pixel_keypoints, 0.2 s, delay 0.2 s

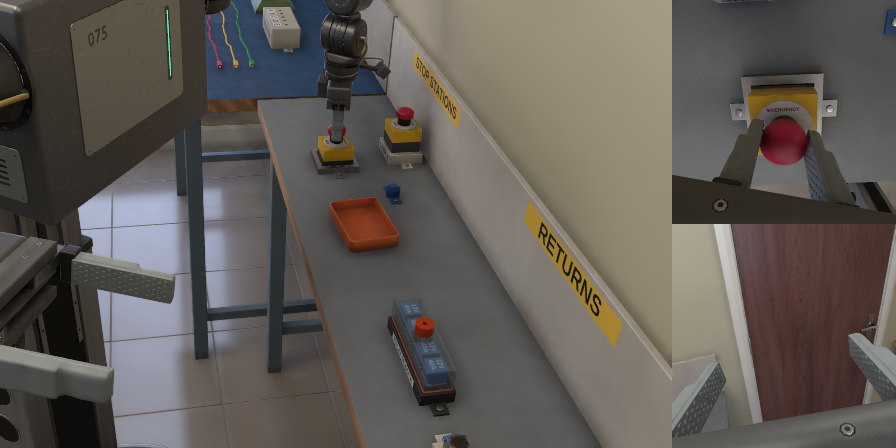R -137 69 536, 98 19 -5, -13 40 -91, 110. L 3 -195 1690, -6 82 56, -6 56 -83, 36. Camera 1724, 6 -83 -56

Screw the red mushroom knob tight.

R130602500 L504279500496360511504358489
